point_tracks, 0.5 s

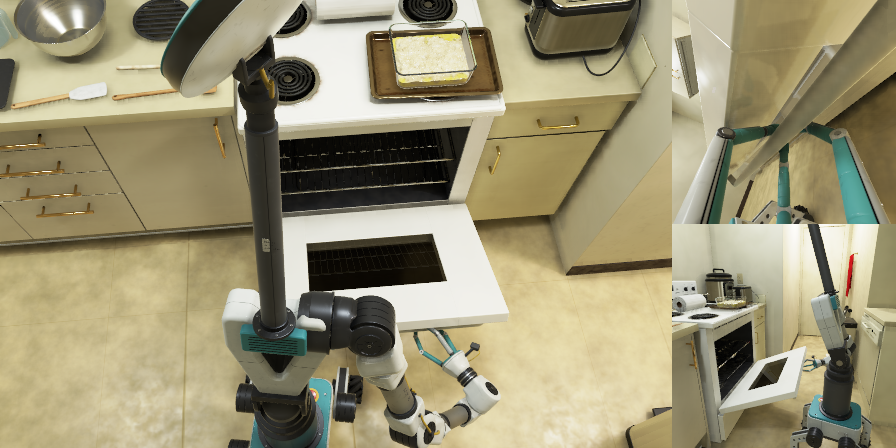R 263 312 1949, -60 -68 42, 1 52 85, 9, tips 0 -10 199, 10 6 200, -10 6 199. Base. Camera 2298, -1 -47 -88
0: (444.1, 351.0, 1.899)
1: (418.9, 320.1, 1.936)
2: (417.9, 323.6, 1.961)
3: (0.000, -0.010, 0.199)
4: (0.010, 0.006, 0.200)
5: (-0.010, 0.006, 0.199)
base: (0.000, 0.000, 0.000)

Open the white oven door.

0: (444.6, 351.7, 1.898)
1: (419.6, 320.0, 1.930)
2: (418.2, 325.0, 1.966)
3: (0.000, -0.019, 0.199)
4: (0.016, 0.009, 0.200)
5: (-0.016, 0.010, 0.199)
